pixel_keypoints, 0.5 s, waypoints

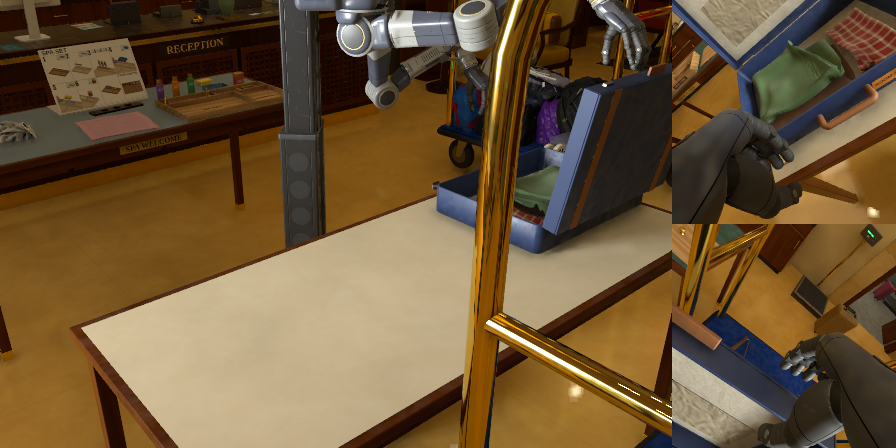R 669 -382 1609, 2 90 44, 66 32 -68, 66, tips 16 10 126, 21 90 126, 4 91 126, -13 91 121, -27 92 108. L 471 -382 2289, 2 90 43, -66 -31 68, 22, tips 15 -28 125, 21 -65 126, 4 -65 126, -12 -66 122, -28 -68 109. Base. Camera 866, -2 -90 -43

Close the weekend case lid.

R794184498773260494799266502t500516497i500490499m500490499r500496500l500496501 L642274500633325501645329498t500500500i500500500m500499500r500500500l500500500 B500500500
